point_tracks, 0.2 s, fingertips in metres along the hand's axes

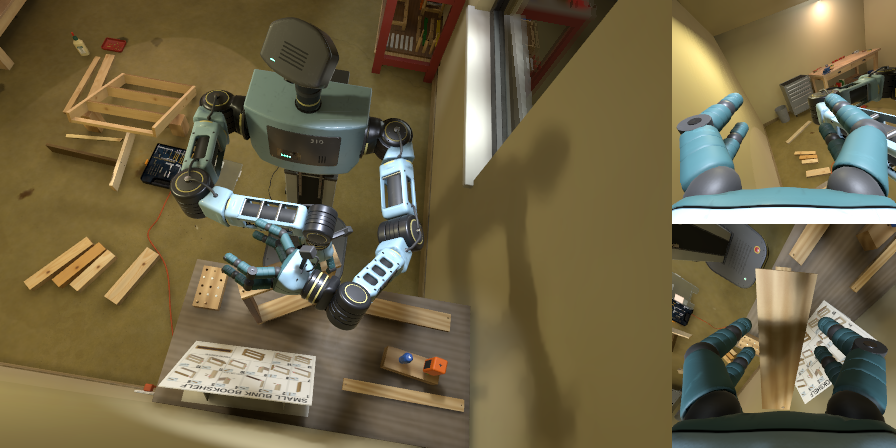R -54 92 1037, -9 42 90, 43 84 -34, 68, tips 19 -41 131, 19 43 131, -19 44 131, -19 -43 131. L -169 43 729, -87 -49 7, 39 -60 70, 85, tips 19 50 131, 19 -51 131, -19 -51 131, -19 50 131. Base. Camera 1441, 8 -40 -91
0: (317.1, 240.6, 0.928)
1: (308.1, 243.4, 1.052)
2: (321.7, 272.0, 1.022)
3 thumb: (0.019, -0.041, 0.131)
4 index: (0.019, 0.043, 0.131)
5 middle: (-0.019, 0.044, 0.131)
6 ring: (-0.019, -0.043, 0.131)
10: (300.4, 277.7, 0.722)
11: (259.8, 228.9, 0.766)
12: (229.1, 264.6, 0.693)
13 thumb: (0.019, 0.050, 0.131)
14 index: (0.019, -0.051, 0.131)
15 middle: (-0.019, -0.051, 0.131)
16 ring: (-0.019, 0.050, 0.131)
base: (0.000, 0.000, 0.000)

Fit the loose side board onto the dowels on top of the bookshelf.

0: (324.8, 240.8, 0.924)
1: (315.1, 247.2, 1.043)
2: (329.0, 267.4, 1.024)
3 thumb: (0.019, -0.029, 0.131)
4 index: (0.019, 0.031, 0.131)
5 middle: (-0.019, 0.033, 0.131)
6 ring: (-0.019, -0.031, 0.131)
10: (301.8, 277.9, 0.721)
11: (261.1, 229.2, 0.766)
12: (230.6, 264.9, 0.693)
14 index: (0.019, -0.050, 0.131)
16 ring: (-0.019, 0.051, 0.131)
